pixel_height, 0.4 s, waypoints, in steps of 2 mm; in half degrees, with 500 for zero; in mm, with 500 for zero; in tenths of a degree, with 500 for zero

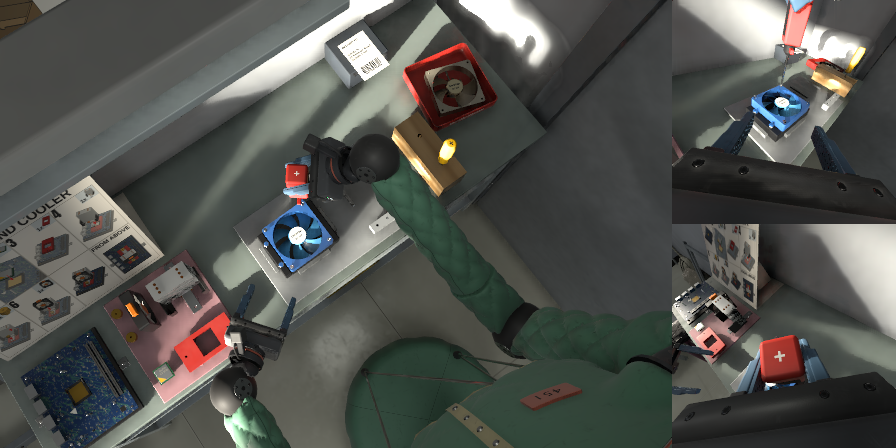R -83 1073 342, -74 67 4, 5 -1 100, 42. L -130 1189 118, 28 38 88, 95 0 -30, 80. Base. Camera 2135, 0 97 23, 100 0 0

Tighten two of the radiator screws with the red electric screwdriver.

R291178529500500500490 L270296473 B500500500
